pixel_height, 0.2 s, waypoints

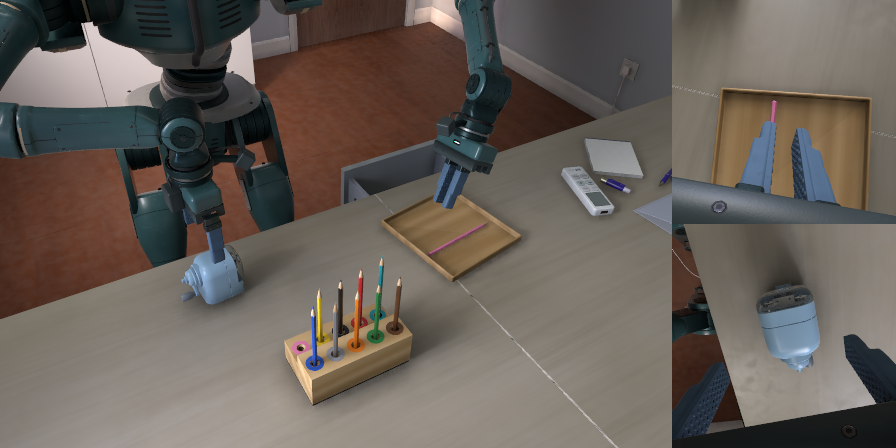R -216 631 710, 0 100 1, 54 1 -84, 100. L 199 657 838, -30 89 -34, -48 16 86, 16. Base. Camera 762, 0 65 76, 100 0 0

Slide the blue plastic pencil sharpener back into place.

R203234131 L450196099508492512500 B500500500
